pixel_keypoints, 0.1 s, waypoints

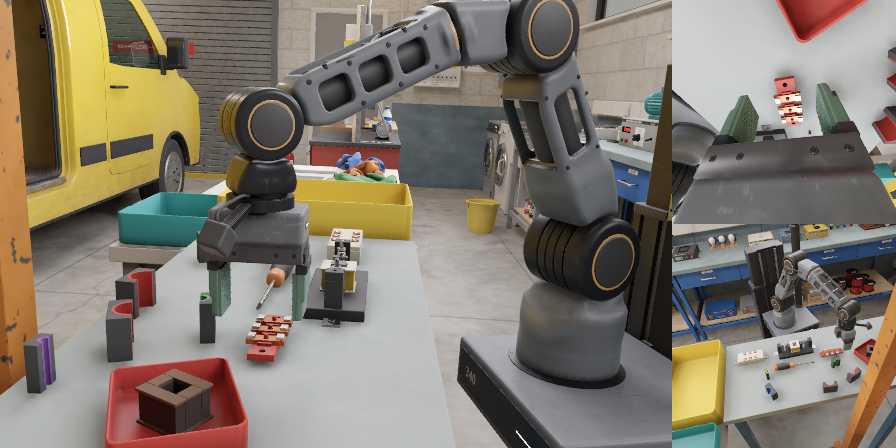R -80 82 632, -3 97 22, -100 -5 7, 72. Base. Camera 298, 4 -97 -22

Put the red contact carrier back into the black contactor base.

R424459507463626506386620505 B500500500
